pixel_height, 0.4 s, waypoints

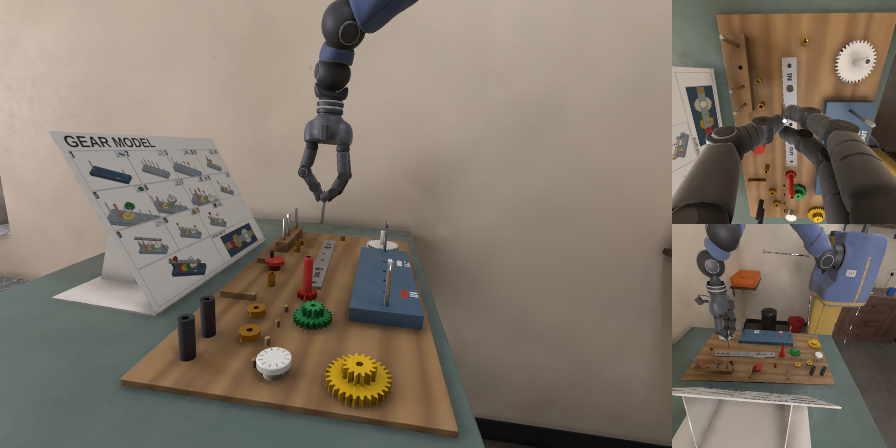R -21 116 776, -2 100 0, 98 2 -20, 0, tips 0 -11 176, 15 10 178, -15 4 176. Base. Camera 272, 1 24 97, 100 -6 0

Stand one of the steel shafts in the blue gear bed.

R377205152500495499501t500505497i500493497m500500500 B500500500
